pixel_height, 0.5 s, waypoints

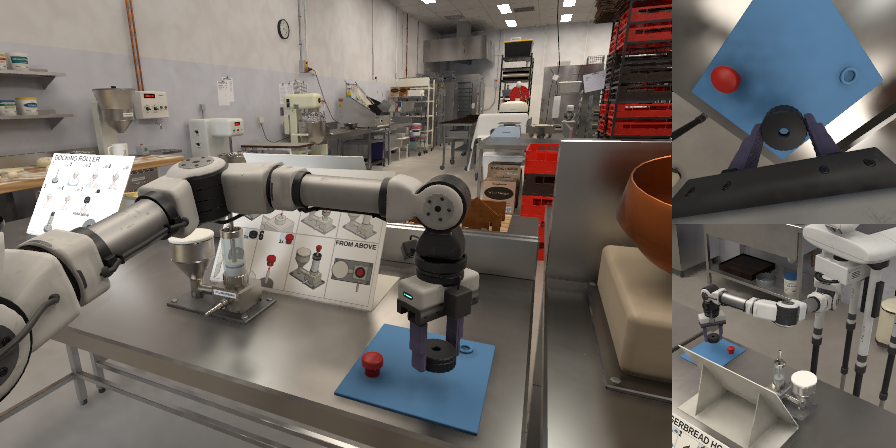R 136 347 540, 0 100 1, 85 0 53, 56. Camera 405, -1 27 96, 100 3 0

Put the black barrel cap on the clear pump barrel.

R354250186499466500495
